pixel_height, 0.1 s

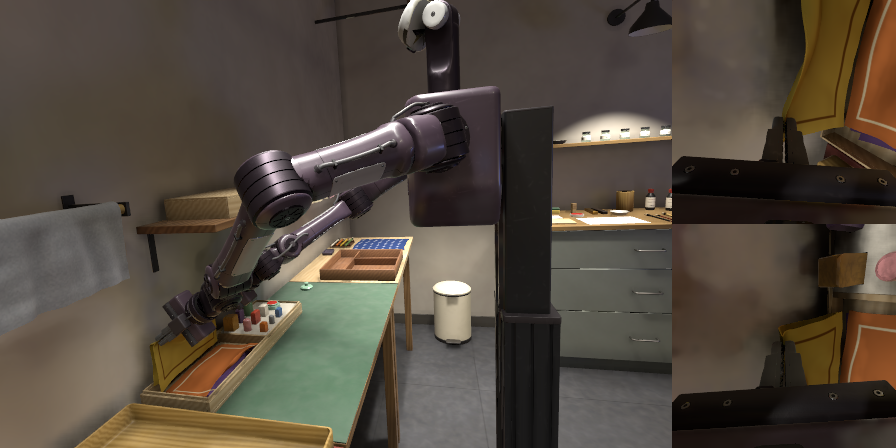R -373 375 1017, -80 55 21, 54 83 -14, 3. L -427 376 823, -80 55 22, 53 83 -15, 2. Base. Camera 519, -1 17 99, 100 7 0

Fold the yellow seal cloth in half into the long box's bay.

R214308131499500497501 L165342131499500497501 B500500500
